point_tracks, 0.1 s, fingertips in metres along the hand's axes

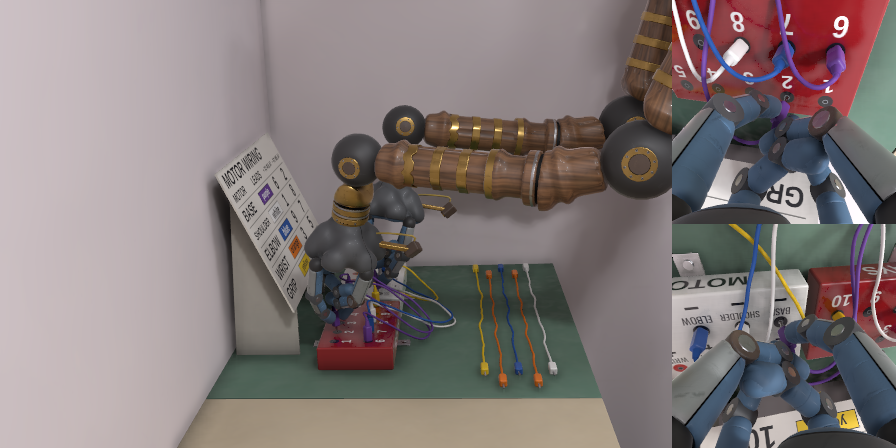R 81 97 1698, -16 98 8, -77 -8 -63, 0, tips 0 18 149, 14 1 178, 0 -24 112, -13 3 178. L 1 149 1513, -12 88 46, 61 43 -67, 0, tips 0 -18 151, 16 -2 179, 0 24 111, -12 -1 178. Base. Camera 600, -6 -97 -25
0: (388.6, 211.6, 1.689)
1: (381.9, 274.2, 1.704)
2: (374.1, 273.8, 1.692)
3 thumb: (0.000, 0.018, 0.149)
4 index: (0.014, 0.001, 0.178)
5 middle: (0.000, -0.024, 0.112)
6 ring: (-0.013, 0.003, 0.178)
10: (344.1, 250.0, 1.457)
11: (339.0, 314.5, 1.506)
12: (331.8, 308.6, 1.519)
13 thumb: (0.000, -0.018, 0.151)
14 index: (0.016, -0.002, 0.179)
15 middle: (0.000, 0.024, 0.111)
16 ring: (-0.012, -0.001, 0.178)
base: (0.000, 0.000, 0.000)

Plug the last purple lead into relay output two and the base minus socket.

0: (387.6, 214.1, 1.687)
1: (382.2, 276.7, 1.705)
2: (374.3, 276.5, 1.693)
3 thumb: (0.000, 0.021, 0.146)
4 index: (0.007, 0.000, 0.175)
5 middle: (0.000, -0.026, 0.114)
6 ring: (-0.006, 0.000, 0.174)
10: (343.0, 252.0, 1.461)
11: (339.4, 317.3, 1.507)
12: (332.0, 311.6, 1.521)
13 thumb: (0.000, -0.021, 0.149)
14 index: (0.009, 0.000, 0.176)
15 middle: (0.000, 0.026, 0.113)
16 ring: (-0.005, 0.000, 0.174)
